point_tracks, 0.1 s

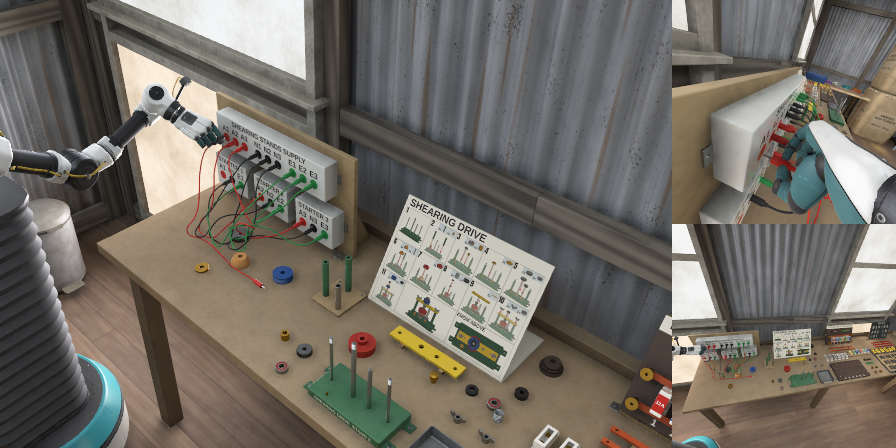R -352 -237 2091, 45 62 64, 72 17 -67, 2, tips 18 34 107, 19 57 107, 6 45 63, -11 43 56, -22 42 51. Base. Camera 1271, 0 -81 -59
0: (193.7, 114.7, 2.014)
1: (214.7, 143.2, 2.098)
2: (219.1, 143.9, 2.084)
3: (0.018, 0.034, 0.107)
4: (0.019, 0.057, 0.107)
5: (0.006, 0.045, 0.063)
6: (-0.011, 0.043, 0.056)
7: (-0.022, 0.042, 0.051)
base: (0.000, 0.000, 0.000)

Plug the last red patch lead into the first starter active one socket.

0: (194.0, 114.9, 2.013)
1: (215.4, 143.4, 2.097)
2: (219.5, 144.0, 2.084)
3: (0.018, 0.038, 0.105)
4: (0.020, 0.052, 0.104)
5: (0.006, 0.044, 0.063)
6: (-0.011, 0.043, 0.055)
7: (-0.021, 0.041, 0.052)
